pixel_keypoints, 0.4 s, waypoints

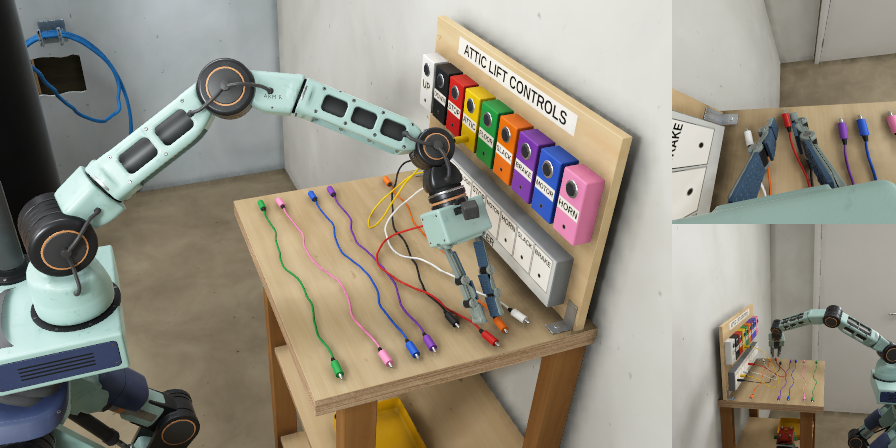R 250 140 1173, 32 95 0, -86 29 -43, 25. Base. Camera 823, 0 -83 -55

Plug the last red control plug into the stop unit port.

R625534499659627500639640500 B500500500
